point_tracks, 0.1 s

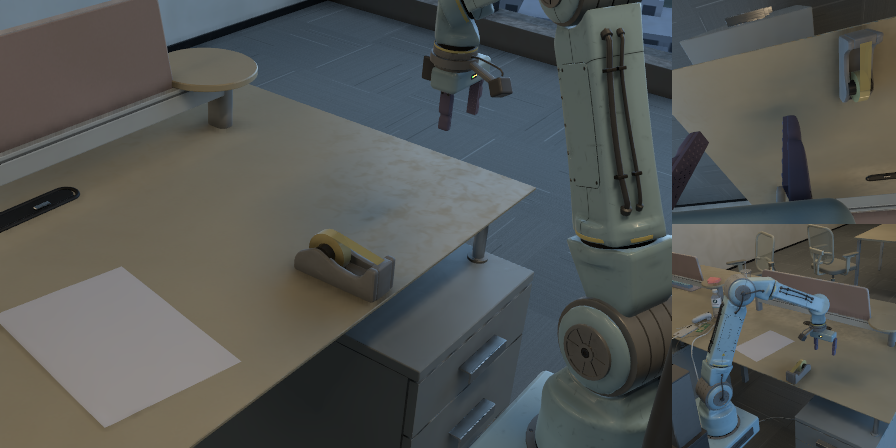R 165 -154 1451, -6 86 50, -60 37 -71, 72. Base. Camera 827, 6 -86 -50
0: (455.4, 42.3, 1.391)
1: (461.7, 110.6, 1.483)
2: (429.3, 129.0, 1.418)
base: (0.000, 0.000, 0.000)

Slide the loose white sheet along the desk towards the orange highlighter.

0: (452.3, 44.2, 1.389)
1: (458.8, 112.4, 1.482)
2: (426.2, 130.9, 1.417)
